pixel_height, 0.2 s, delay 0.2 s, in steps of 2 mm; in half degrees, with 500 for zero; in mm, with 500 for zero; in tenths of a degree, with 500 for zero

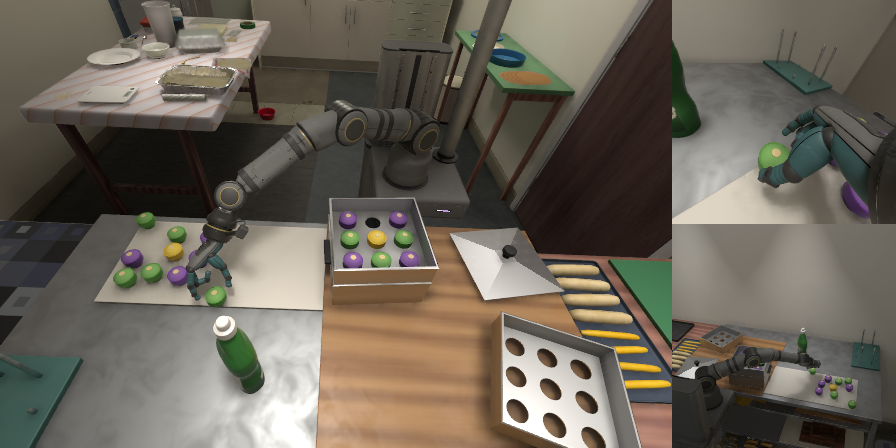R -253 616 366, 25 87 -43, -87 0 -49, 38, tips 13 5 104, 13 74 105, 5 36 62. Base. Camera 1554, 3 73 68, 100 -4 0

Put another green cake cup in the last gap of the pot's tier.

R214293457t500500500i500500500m500500500
